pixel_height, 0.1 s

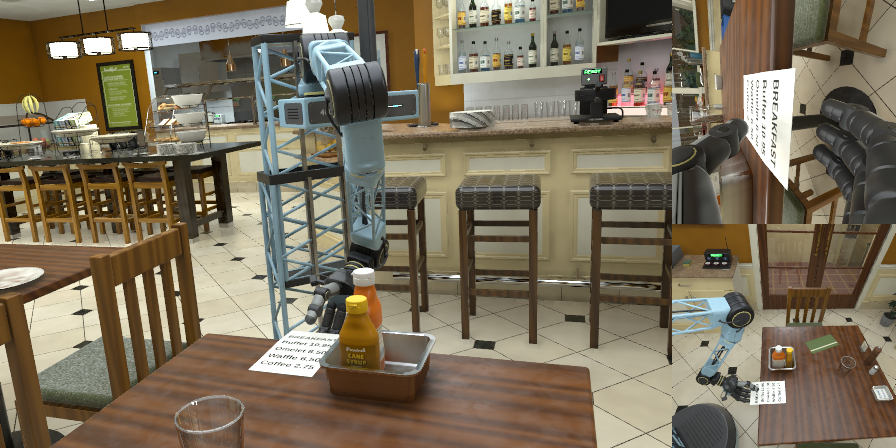R -78 527 1260, -49 47 -74, 17 88 45, 80, tips 0 -54 177, 30 50 178, 0 49 178, -30 49 178. Camera 531, -2 22 98, 100 7 0

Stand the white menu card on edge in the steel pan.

R315335000500497498484t500509500i500489500m500490500r500490500
